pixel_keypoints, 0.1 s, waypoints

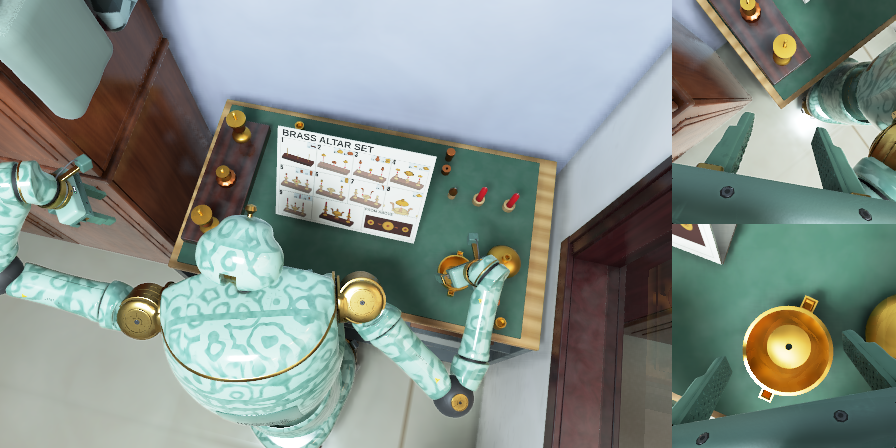R 333 123 1389, -10 3 99, 94 -33 10, 110. L -511 -36 1128, 30 19 93, 45 84 -31, 58. Base. Camera 1444, -2 -35 -94

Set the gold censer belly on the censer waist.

R635572514598580514640556513 L225453501274496500263453501 B500500500
